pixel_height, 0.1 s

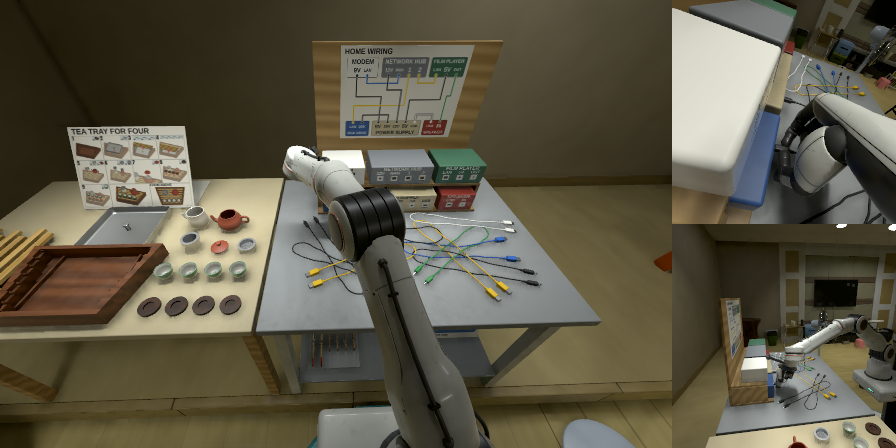R 44 619 752, 4 96 28, 99 0 -14, 0, tips 23 53 154, 26 80 157, 9 63 89, -14 61 80, -31 59 72. Base. Head -2 42. Camera 651, 0 67 74, 100 0 0

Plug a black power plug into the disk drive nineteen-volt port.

R347210032500500500500t504513494i503487493m500500500r500500499l501500500 B500500500
